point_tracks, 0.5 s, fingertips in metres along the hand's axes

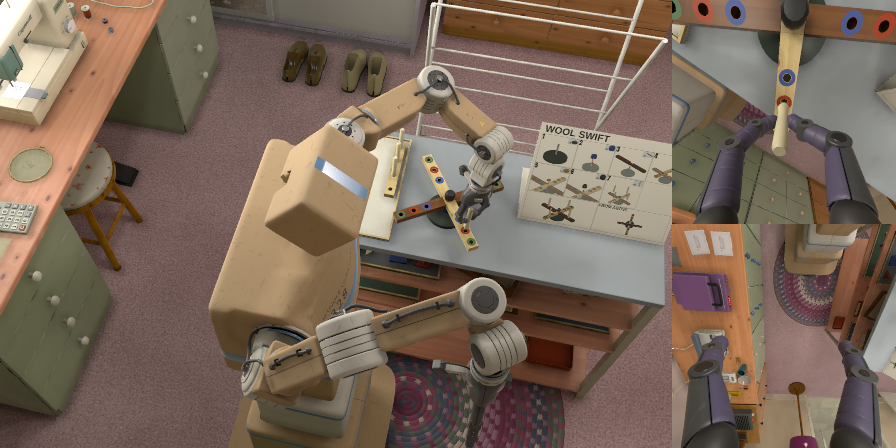R 247 311 1268, 3 54 84, 23 -82 52, 126, tips 0 -74 146, 0 74 147. L 368 -18 1975, -3 56 83, 89 -37 27, 6, tips 0 10 145, 0 -13 146. Base. Camera 1793, 0 -54 -84
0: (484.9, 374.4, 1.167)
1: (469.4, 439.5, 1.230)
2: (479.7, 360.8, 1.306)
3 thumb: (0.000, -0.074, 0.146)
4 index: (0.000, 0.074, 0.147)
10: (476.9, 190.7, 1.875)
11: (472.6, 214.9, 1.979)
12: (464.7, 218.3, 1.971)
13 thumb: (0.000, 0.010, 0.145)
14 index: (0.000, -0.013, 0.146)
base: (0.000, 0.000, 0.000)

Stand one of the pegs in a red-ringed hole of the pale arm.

0: (484.9, 374.5, 1.167)
1: (469.5, 439.5, 1.230)
2: (479.8, 360.8, 1.306)
10: (475.9, 193.0, 1.885)
11: (470.8, 217.3, 1.987)
12: (464.7, 219.9, 1.982)
13 thumb: (0.000, -0.017, 0.127)
14 index: (0.000, 0.028, 0.118)
